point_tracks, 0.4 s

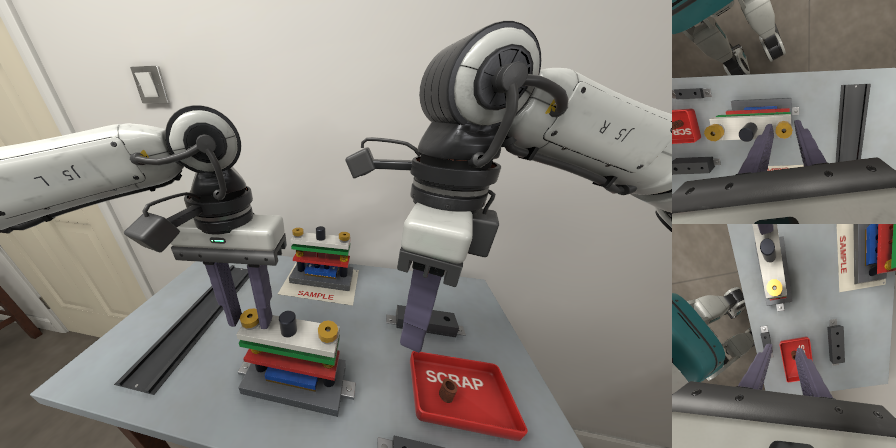R 103 125 286, 0 89 45, 48 -39 79, 44. L -134 143 348, 0 89 45, -100 -4 8, 39. Base. Camera 433, 0 -89 -45
0: (434.5, 239.9, 0.232)
1: (410.3, 340.9, 0.261)
2: (420.1, 303.8, 0.311)
10: (232.9, 250.6, 0.293)
11: (230.7, 313.9, 0.350)
12: (267.5, 316.6, 0.345)
base: (0.000, 0.000, 0.000)

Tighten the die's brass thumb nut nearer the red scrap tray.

0: (427.4, 239.0, 0.233)
1: (404.0, 339.8, 0.262)
2: (414.9, 303.0, 0.312)
10: (231.9, 246.7, 0.291)
11: (228.5, 310.9, 0.348)
12: (268.3, 314.1, 0.342)
